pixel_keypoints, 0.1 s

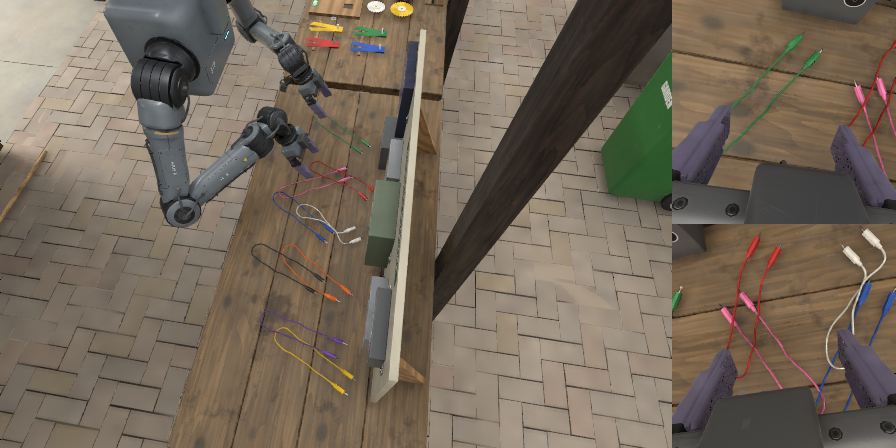R -81 -201 1314, 50 48 73, -15 87 -47, 94. L -41 -428 1436, 49 48 73, -16 87 -47, 94. Base. Camera 1242, 0 -48 -88

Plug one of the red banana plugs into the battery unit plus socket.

R456376503480398495474425509 L472289501488338507492315493 B500500500
